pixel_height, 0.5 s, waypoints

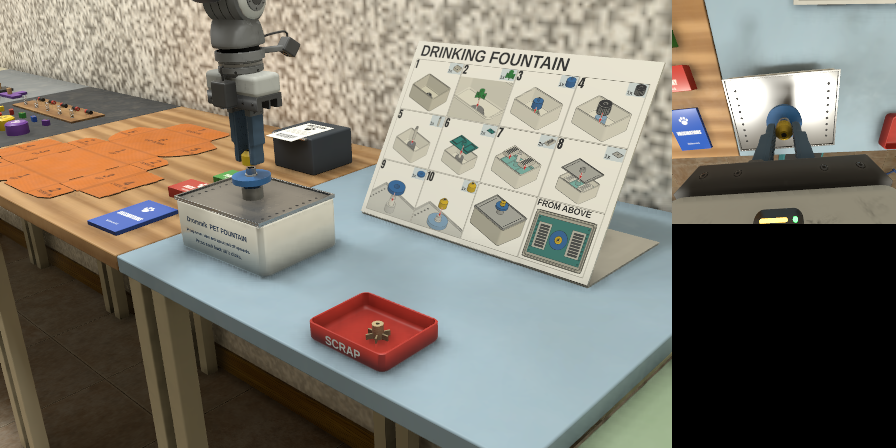R -144 297 1050, -1 100 0, 72 0 -69, 23. Camera 444, -2 37 93, 100 6 0

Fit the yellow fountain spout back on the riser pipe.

R249159138500500500477
